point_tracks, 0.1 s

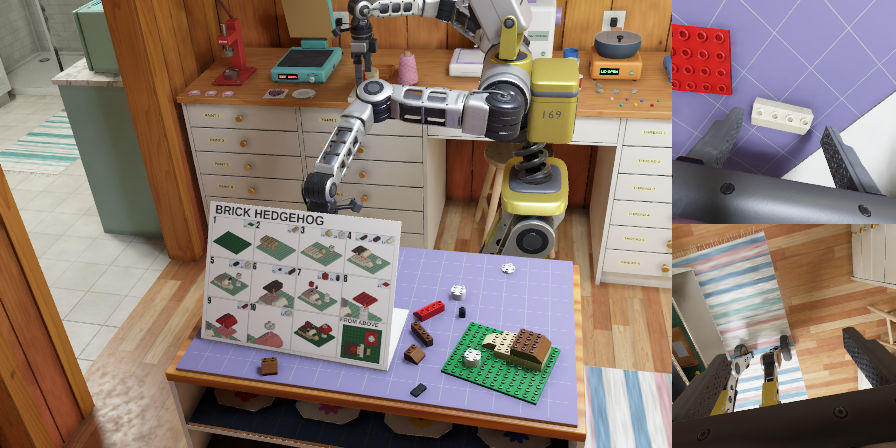R 88 -464 2146, 8 83 55, 25 -55 80, 110. L -18 94 1622, 8 83 55, 24 52 -82, 77. Base. Camera 1019, -8 -83 -55
0: (360.8, 36.4, 2.081)
1: (358.5, 82.2, 2.094)
2: (367.4, 66.7, 2.198)
10: (322.7, 220.3, 1.557)
11: (332.3, 274.6, 1.583)
12: (322.9, 251.5, 1.662)
base: (0.000, 0.000, 0.000)

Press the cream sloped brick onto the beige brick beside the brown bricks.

0: (360.8, 36.5, 2.081)
1: (358.4, 82.2, 2.094)
2: (367.4, 66.7, 2.198)
10: (321.0, 221.0, 1.557)
11: (330.3, 275.3, 1.584)
12: (321.0, 252.1, 1.663)
